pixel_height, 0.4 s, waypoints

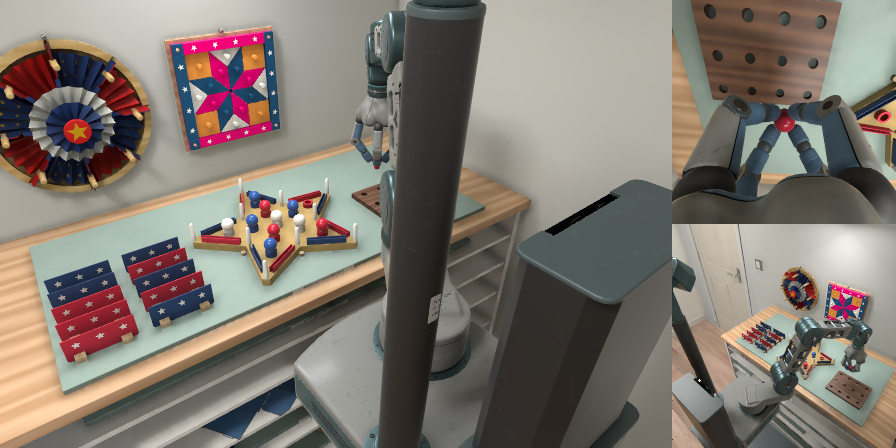R 100 512 1097, 0 100 0, -99 0 11, 21, tips 0 -19 156, 20 0 157, 0 21 157, -20 0 157. Base. Camera 630, -1 55 84, 100 1 0

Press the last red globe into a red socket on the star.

R318172112499479500485t500519489i470500481m500471482r529500482 B500500500
